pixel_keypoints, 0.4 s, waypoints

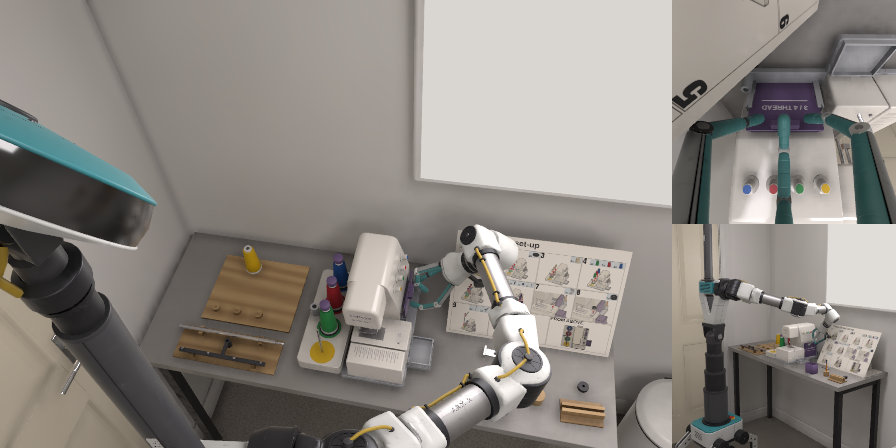R 199 171 1646, -62 37 69, -57 39 -72, 62, tips 0 -41 200, 35 20 200, 27 -15 166. Base. Camera 2281, -9 -63 -77

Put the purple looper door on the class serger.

R606566491579579490566599493t500500500i500500500m500500500 B500500500
